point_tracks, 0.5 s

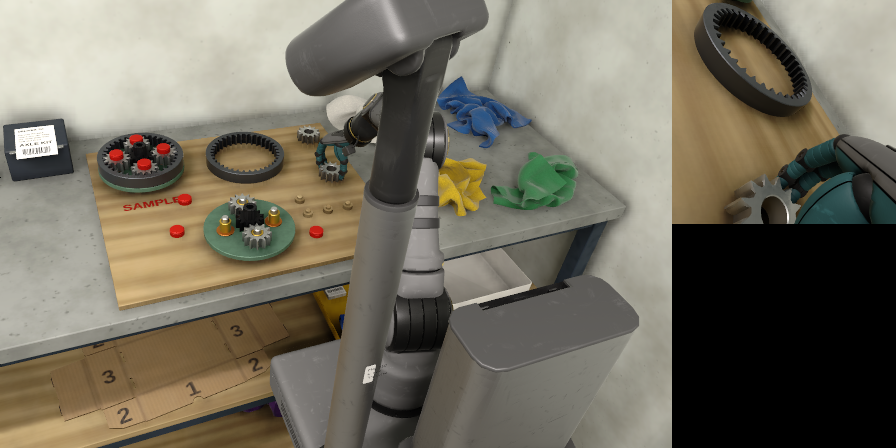R -11 -123 1391, -9 77 63, -71 -49 50, 41, tips 13 8 105, 20 63 105, 5 60 105. Base. Camera 814, 10 -77 -63
0: (335.0, 121.2, 1.315)
1: (339.8, 174.3, 1.376)
2: (320.6, 162.1, 1.406)
3: (0.013, 0.008, 0.105)
4: (0.020, 0.063, 0.105)
5: (0.005, 0.060, 0.105)
base: (0.000, 0.000, 0.000)

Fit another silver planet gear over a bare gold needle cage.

0: (334.9, 121.2, 1.315)
1: (336.7, 172.2, 1.380)
2: (323.5, 163.9, 1.401)
3: (0.014, 0.031, 0.101)
4: (0.018, 0.051, 0.103)
5: (0.004, 0.048, 0.101)
